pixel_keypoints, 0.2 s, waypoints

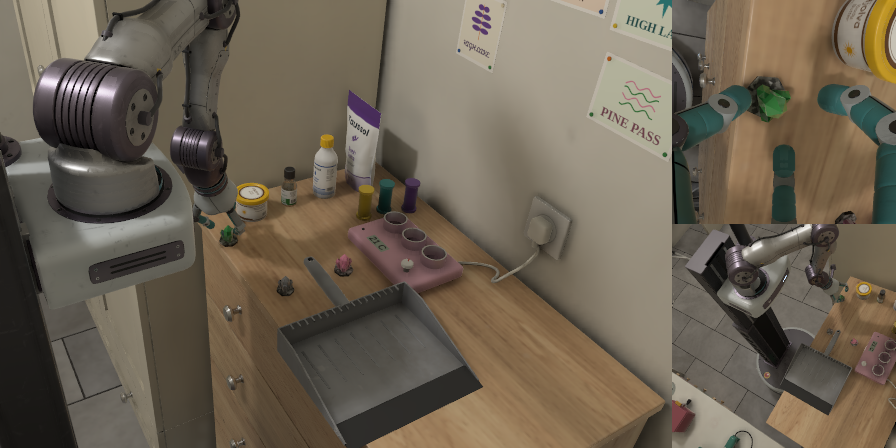R -204 -8 1246, 6 48 88, 96 -27 8, 45, tips 0 -28 123, 25 15 124, -26 15 123. Camera 787, 6 -81 -58

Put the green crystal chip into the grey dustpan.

R378456512377511511407499511t500503499i496498499m503498499
